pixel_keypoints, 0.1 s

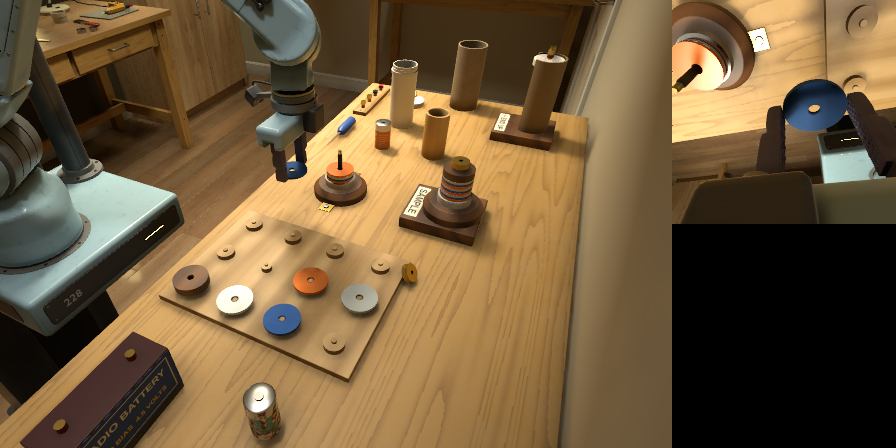R -60 -109 715, 3 78 63, -45 57 -69, 49. Camera 473, -2 -78 -63

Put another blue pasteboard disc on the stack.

R480274535493367528476392536
